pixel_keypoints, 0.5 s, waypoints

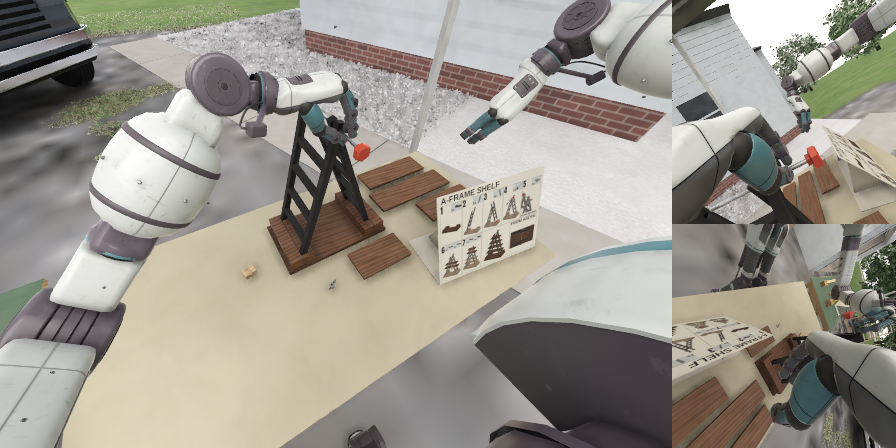R 394 -260 679, -16 20 97, -73 64 -26, 44, tips 21 25 153, 29 90 155, 6 90 154. L 21 -195 523, 47 35 81, -74 66 14, 3, tips 22 -45 153, 29 -67 155, 5 -68 154. Base. Head -29 50. Camera 1473, 0 -64 -77

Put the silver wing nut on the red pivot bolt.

R678314500648349501633369498t500500501i500500500m500500500 L464265418490357438510329429t499516501i501483499m500484501 B500500500
